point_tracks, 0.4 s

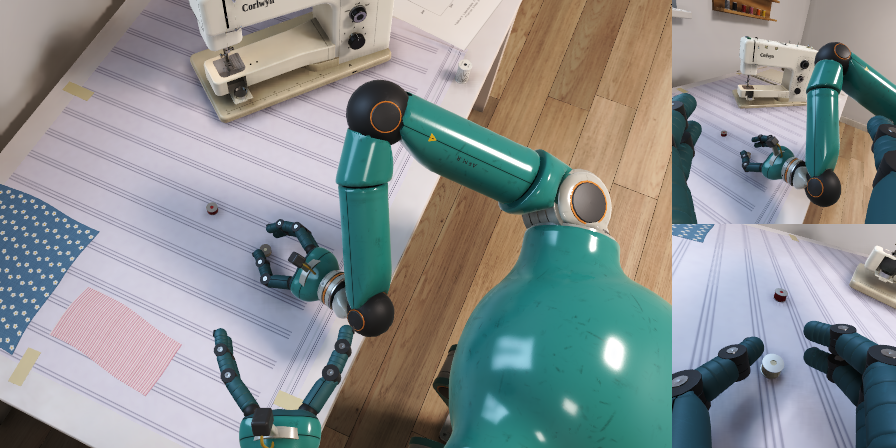R -113 34 1204, -71 -43 56, 56 -82 8, 30, tips 0 -24 146, 12 23 147, -12 23 147. L -62 139 841, 0 -85 52, 99 -7 -11, 126, tips 0 75 145, 12 -74 147, -12 -74 147. Camera 1128, 2 -46 -89
0: (317.2, 276.4, 1.137)
1: (259.7, 255.6, 1.202)
2: (276.6, 231.0, 1.206)
3: (0.000, -0.024, 0.146)
4: (0.012, 0.023, 0.147)
5: (-0.012, 0.023, 0.147)
10: (278.8, 442.7, 0.778)
11: (343.7, 336.6, 0.833)
12: (222.5, 343.3, 0.849)
13: (0.000, 0.075, 0.145)
14: (0.012, -0.074, 0.147)
15: (-0.012, -0.074, 0.147)

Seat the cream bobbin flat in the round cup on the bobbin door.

0: (318.2, 281.4, 1.140)
1: (259.7, 260.8, 1.203)
2: (276.6, 235.8, 1.208)
3: (0.000, -0.025, 0.146)
4: (0.012, 0.023, 0.146)
5: (-0.012, 0.023, 0.146)
10: (278.7, 442.4, 0.778)
11: (343.6, 336.3, 0.833)
12: (222.5, 343.1, 0.849)
